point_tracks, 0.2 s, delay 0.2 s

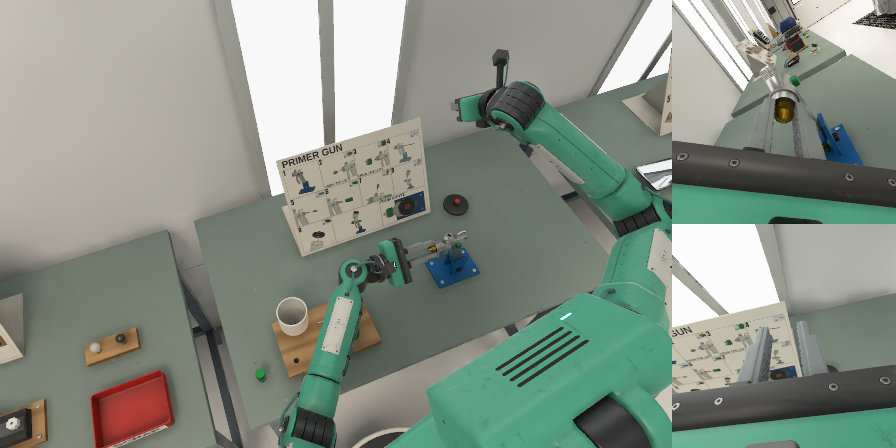R 287 -274 1052, -24 -27 93, 95 -26 17, 26. L 235 64 1156, 93 -32 19, 29 94 17, 19. Base. Camera 1180, -1 -55 -84
0: (490.3, 104.2, 0.940)
1: (452.0, 104.9, 1.048)
2: (470.4, 100.5, 1.055)
10: (385.3, 264.4, 1.133)
11: (430.9, 255.6, 1.159)
12: (427.0, 241.2, 1.152)
base: (0.000, 0.000, 0.000)

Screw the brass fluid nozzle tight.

0: (490.2, 104.2, 0.940)
1: (452.0, 104.9, 1.048)
2: (470.3, 100.4, 1.056)
10: (385.2, 264.3, 1.133)
11: (431.6, 258.4, 1.160)
12: (426.2, 238.3, 1.151)
